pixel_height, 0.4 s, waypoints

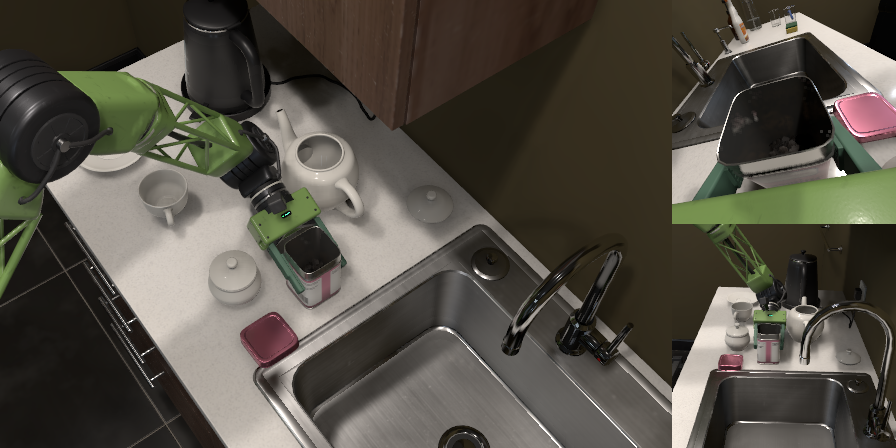R -14 1161 712, 55 37 -75, -80 0 -59, 73. Camera 1225, 1 82 58, 100 -1 0

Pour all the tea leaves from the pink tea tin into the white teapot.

R322252118500501500481
